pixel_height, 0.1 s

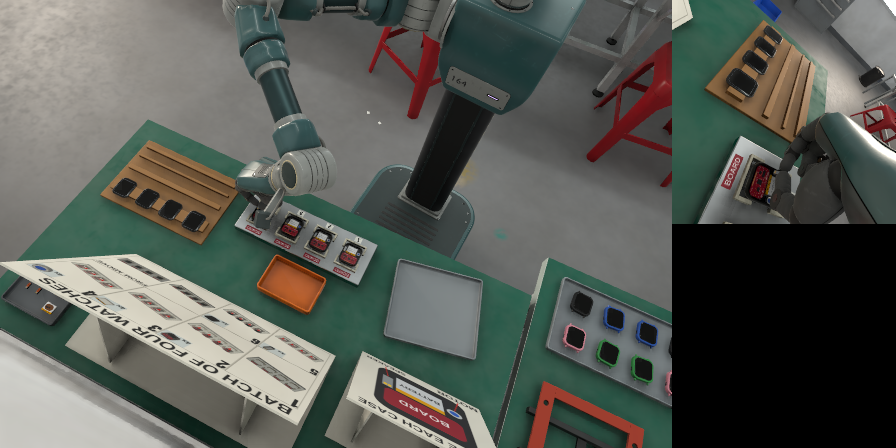R -81 804 479, 3 100 4, -85 1 53, 0, tips 18 38 107, 19 54 108, 7 44 68, -10 41 61, -22 40 55. Base. Camera 827, 8 87 48, 100 -9 0

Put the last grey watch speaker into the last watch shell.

R259205021499499501501t500502499i501497499m500500500r500500500l500500500 B500500500
